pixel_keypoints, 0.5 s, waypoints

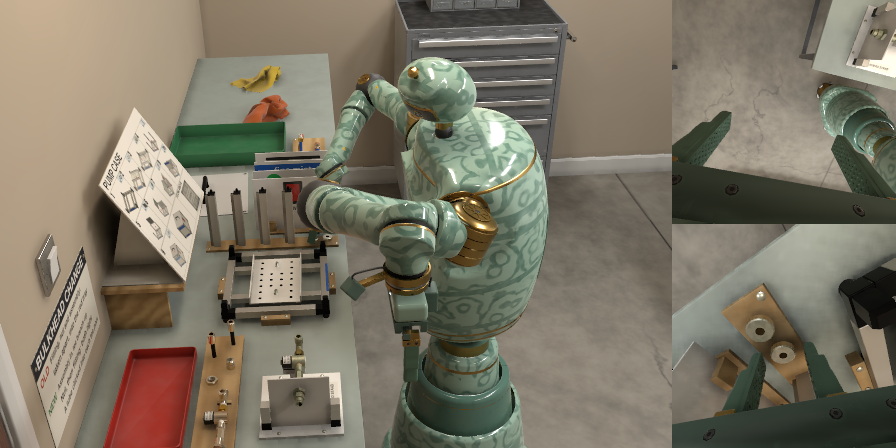R -59 28 2170, -23 79 57, -27 51 -82, 42. L 107 190 1218, 3 85 52, -5 -52 85, 110. Base. Camera 1187, -3 -85 -52

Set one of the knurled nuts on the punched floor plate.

R486465503478515495475521510 L569588500563643500573725500 B500500500
